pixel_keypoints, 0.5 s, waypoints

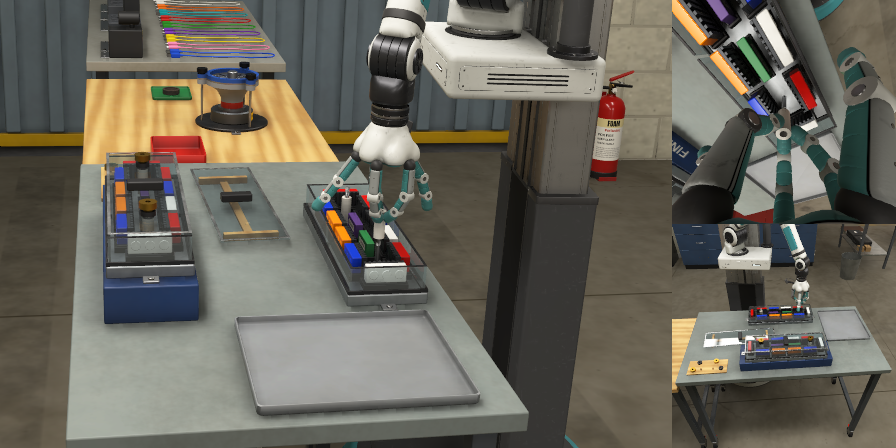R 73 -20 1809, -7 94 34, 27 35 -90, 12, tips 0 -13 146, 89 -29 145, 8 11 146, -9 12 146, -98 -32 141. Base. Camera 1583, 5 -94 -35

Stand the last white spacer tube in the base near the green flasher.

R549386503541489500545495506t500513492i500500500m491490492r510490492l498500499 B500500500
